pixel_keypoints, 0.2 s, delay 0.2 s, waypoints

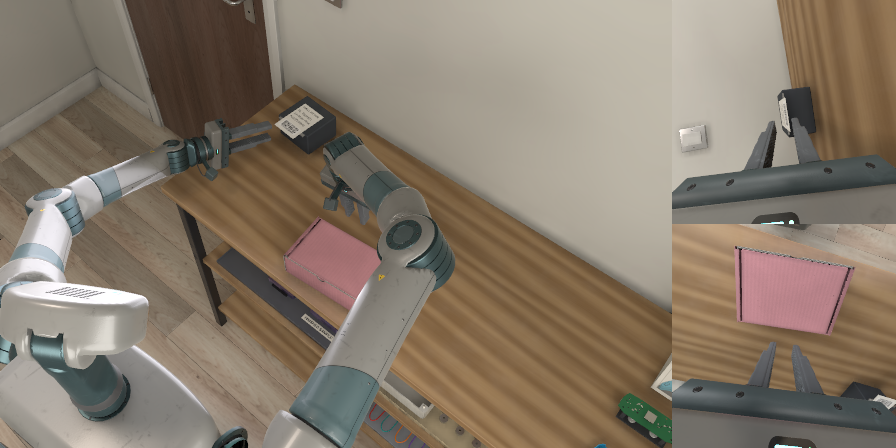R 49 -22 1512, 12 44 89, -82 -46 34, 30. L -188 -246 1744, 84 -31 45, -13 68 72, 30. Base. Camera 1362, -1 -59 -81

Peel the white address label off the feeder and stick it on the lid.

R515446501529491501511477500 L390382508431375507431353507 B500500500
